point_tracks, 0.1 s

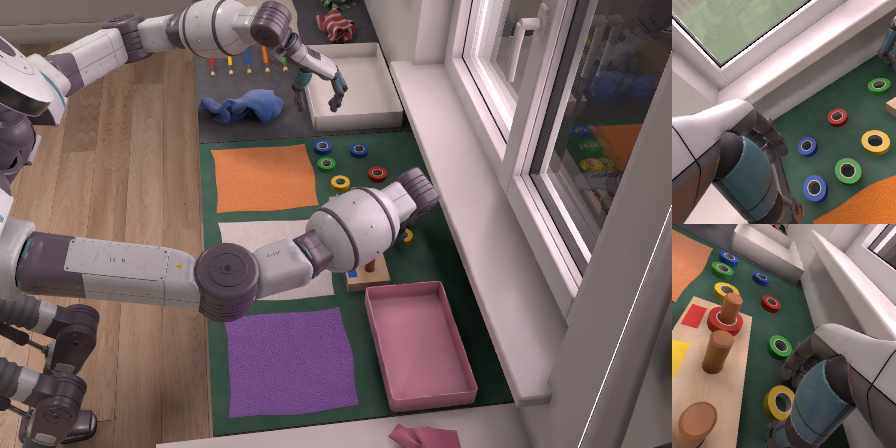R 156 16 1820, -4 72 69, 22 -67 71, 62, tips 21 17 153, 30 99 155, 5 99 155. L -47 -307 1972, -5 72 69, -98 8 -16, 62, tips 21 -16 153, 30 -99 155, 5 -99 155. Base. Camera 1287, 4 -72 -69
0: (406.3, 191.6, 1.737)
1: (398.0, 241.4, 1.790)
2: (403.5, 218.2, 1.849)
3: (0.021, 0.017, 0.153)
4: (0.030, 0.099, 0.155)
5: (0.005, 0.099, 0.155)
10: (318.2, 63.0, 1.889)
11: (300.8, 104.4, 1.965)
12: (332.4, 102.5, 1.978)
13: (0.021, -0.016, 0.153)
14: (0.030, -0.099, 0.155)
15: (0.005, -0.099, 0.155)
base: (0.000, 0.000, 0.000)

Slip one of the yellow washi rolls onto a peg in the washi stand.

0: (406.0, 193.8, 1.741)
1: (397.7, 243.4, 1.795)
2: (403.3, 220.1, 1.853)
3: (0.022, 0.016, 0.154)
4: (0.030, 0.098, 0.155)
10: (318.2, 63.0, 1.889)
11: (300.8, 104.5, 1.965)
12: (332.4, 102.6, 1.978)
13: (0.021, -0.017, 0.153)
